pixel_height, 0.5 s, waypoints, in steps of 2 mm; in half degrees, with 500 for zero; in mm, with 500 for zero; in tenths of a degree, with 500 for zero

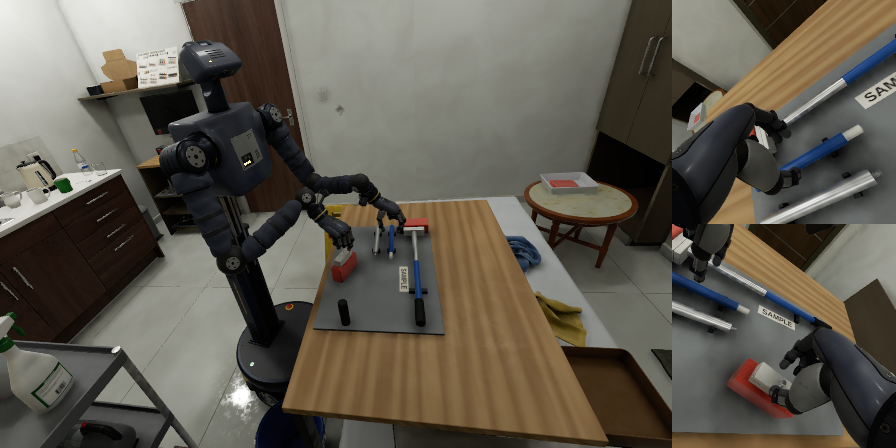R -65 647 911, 3 100 -2, 90 -3 -44, 15, tips 15 26 124, 15 67 125, 6 43 74, -10 40 66, -21 39 59. L 121 671 1031, 0 100 0, -99 0 17, 42, tips 15 -18 124, 24 -75 125, 6 -76 125, -10 -40 67, -21 -39 60. Base. Camera 1583, -7 51 86, 99 14 0

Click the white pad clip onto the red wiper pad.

R343247465500500500490t500507500i501493500m500500500r500500500l500500500 L390228456500500500501t500500500i500500500m500500500r500500499l501500499 B500500500
